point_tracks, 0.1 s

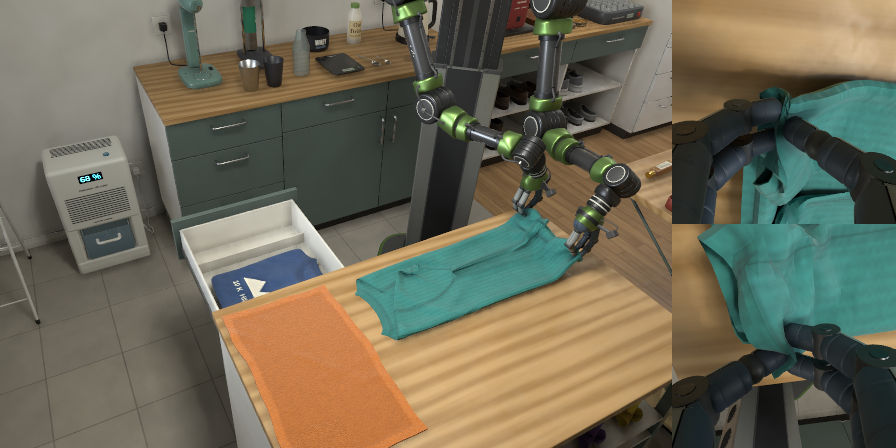R 592 -42 1726, -8 80 59, -89 21 -41, 0, tips 0 -6 141, 12 7 144, -12 7 144. L 689 79 1577, -6 79 61, -89 24 -39, 0, tips 0 7 141, 12 -10 145, -12 -9 145. Base. Camera 1901, 2 -78 -62
0: (534.9, 177.1, 1.655)
1: (525.9, 208.9, 1.730)
2: (521.1, 210.2, 1.722)
3: (0.000, -0.006, 0.141)
4: (0.012, 0.007, 0.144)
5: (-0.012, 0.007, 0.144)
10: (589.2, 217.0, 1.504)
11: (572.7, 251.4, 1.573)
12: (577.7, 249.7, 1.580)
13: (0.000, 0.007, 0.141)
14: (0.012, -0.010, 0.145)
15: (-0.012, -0.009, 0.145)
base: (0.000, 0.000, 0.000)

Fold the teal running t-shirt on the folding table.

0: (535.1, 168.5, 1.631)
1: (524.5, 201.6, 1.705)
2: (519.8, 202.6, 1.696)
3: (0.000, 0.016, 0.128)
4: (0.012, -0.010, 0.135)
5: (-0.012, -0.010, 0.134)
10: (590.3, 208.4, 1.478)
11: (572.5, 244.0, 1.545)
12: (577.5, 242.4, 1.553)
13: (0.000, -0.014, 0.129)
14: (0.012, 0.011, 0.134)
15: (-0.012, 0.010, 0.135)
